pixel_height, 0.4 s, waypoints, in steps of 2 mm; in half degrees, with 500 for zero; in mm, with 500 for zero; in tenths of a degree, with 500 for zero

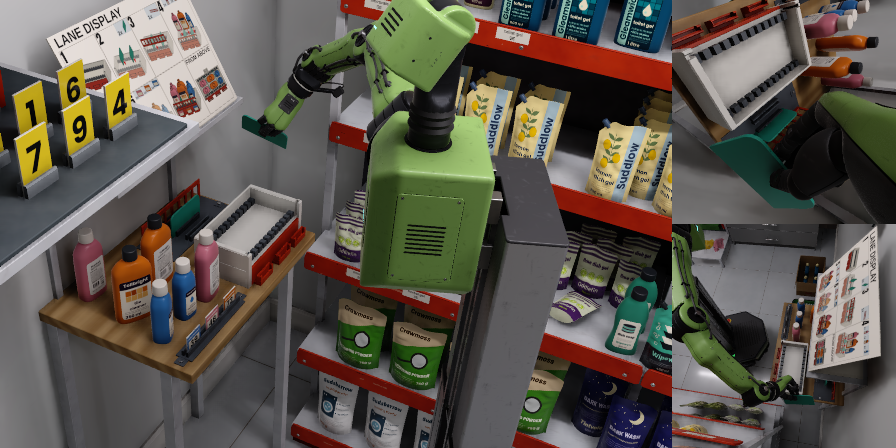R -99 1010 1810, -45 69 56, -40 41 -82, 0, tips 15 39 124, 24 53 126, 6 54 125, -10 43 56. Base. Camera 2125, 4 58 81, 100 -7 0

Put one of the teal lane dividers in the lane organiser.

R266161507500500500501t501512496i498493497m499494497r500500500 B500500500
